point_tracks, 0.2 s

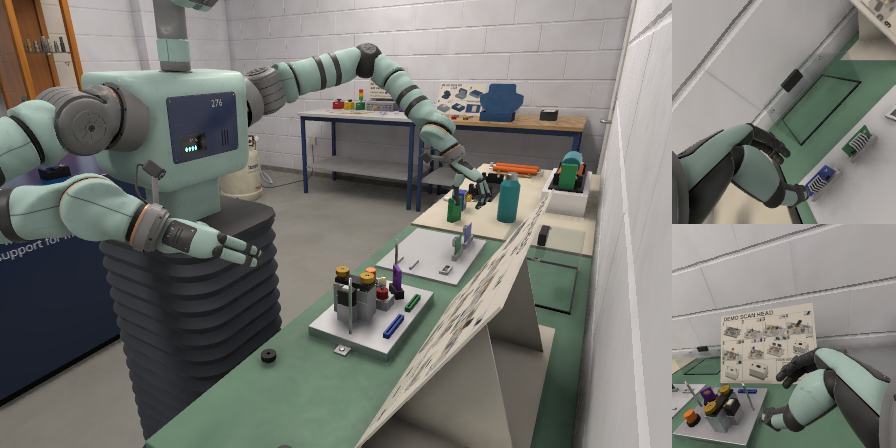R -136 42 621, 55 31 78, 75 23 -62, 35, tips 13 15 104, 20 63 105, 6 63 105. L 341 -54 1093, 2 94 35, -85 -17 50, 40, tips 13 -13 105, 17 -65 105, 3 -66 106. Base. Camera 469, -2 -93 -36
0: (172.8, 227.0, 0.527)
1: (230.8, 246.5, 0.638)
2: (254.1, 256.6, 0.604)
3: (0.013, 0.015, 0.104)
4: (0.020, 0.063, 0.105)
5: (0.006, 0.063, 0.105)
10: (471.3, 156.2, 1.051)
11: (455.7, 200.6, 1.108)
12: (478.9, 203.9, 1.079)
13: (0.013, -0.013, 0.105)
14: (0.017, -0.065, 0.105)
15: (0.003, -0.066, 0.106)
base: (0.000, 0.000, 0.000)

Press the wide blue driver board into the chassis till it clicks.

0: (172.8, 227.1, 0.527)
1: (230.9, 246.5, 0.638)
2: (254.2, 256.6, 0.604)
4: (0.020, 0.064, 0.105)
10: (471.1, 158.8, 1.053)
11: (456.7, 203.2, 1.109)
12: (477.5, 206.2, 1.082)
13: (0.013, -0.018, 0.105)
14: (0.017, -0.061, 0.105)
15: (0.004, -0.061, 0.106)
